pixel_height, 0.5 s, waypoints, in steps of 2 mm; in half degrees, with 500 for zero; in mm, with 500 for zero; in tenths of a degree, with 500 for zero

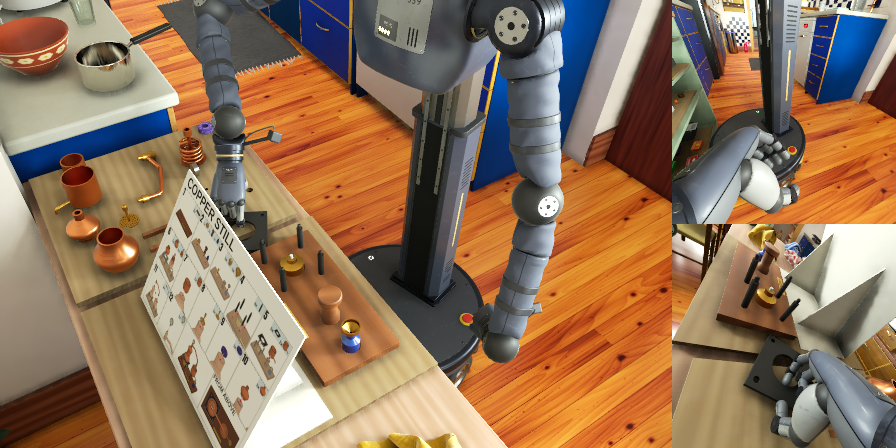R -221 940 985, 0 100 0, 2 0 -100, 12, tips 16 28 108, 20 64 109, 6 45 63, -10 43 56, -22 42 51. L 404 1174 853, 55 79 29, 48 -1 -88, 37, tips 15 -21 124, 21 -72 126, 4 -73 125, -13 -73 121, -28 -75 109. Base. Camera 1758, 0 70 72, 100 0 0

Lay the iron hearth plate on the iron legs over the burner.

R240220406500500500488t503519490i502480486m500500500r500500500l500500500 L503325292500500500501t500500500i500500500m500500500r500500500l500500500 B500500500
